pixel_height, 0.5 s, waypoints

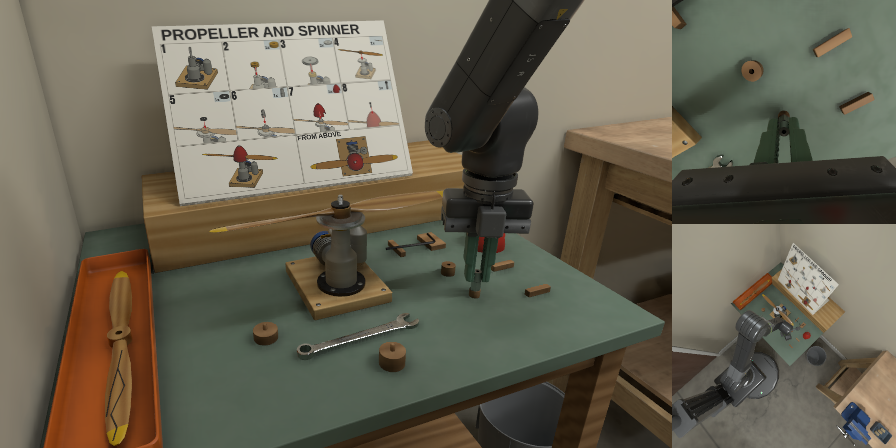R 200 355 598, 0 100 0, 100 0 -7, 11. Base. Camera 396, -1 42 91, 100 1 0

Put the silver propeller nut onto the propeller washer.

R478258062500500500489 B500500500
